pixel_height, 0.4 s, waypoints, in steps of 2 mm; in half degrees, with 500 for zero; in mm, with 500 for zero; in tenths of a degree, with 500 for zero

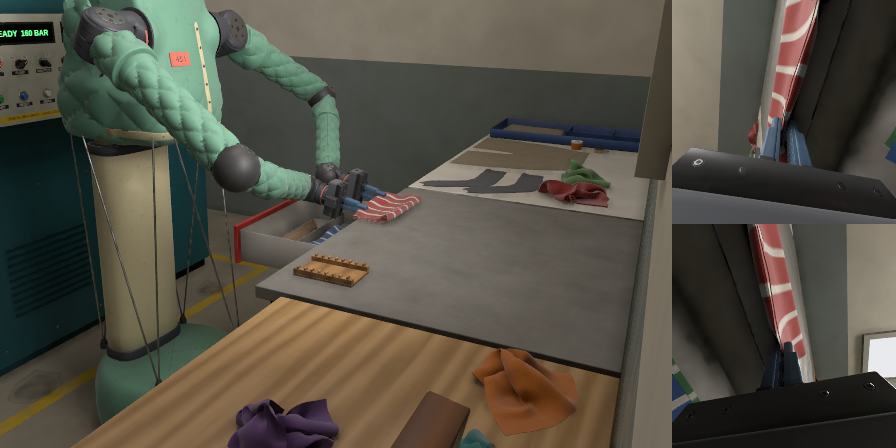R 93 583 1866, 88 20 -44, 18 -98 -9, 3. L 159 582 1998, 84 20 -50, -17 98 10, 10. Base. Camera 1393, 1 32 95, 100 -2 0

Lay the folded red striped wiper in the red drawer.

R362209403501500501499 L380197404501500502492 B500500500
